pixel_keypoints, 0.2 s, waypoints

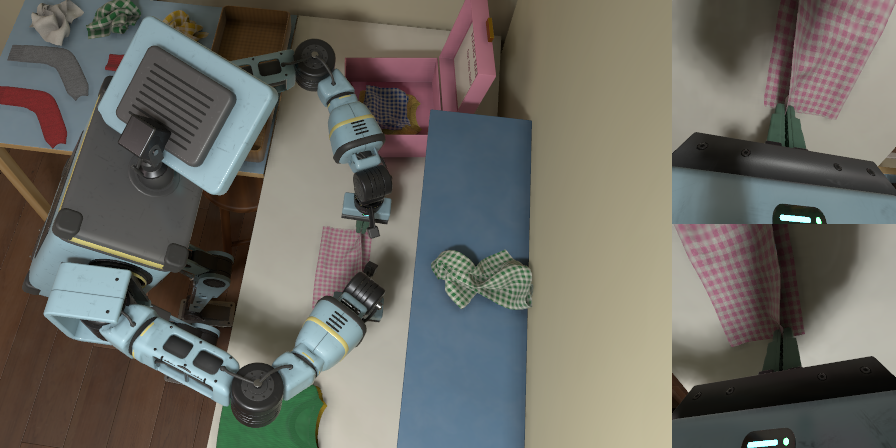R 38 219 1657, -9 36 93, 99 13 4, 2. L 63 9 1759, -9 48 87, -99 -14 -2, 2. Base. Camera 2399, -1 -44 -90

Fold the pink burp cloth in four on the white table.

R521618500513637500519638500 L530468500521503500527505500
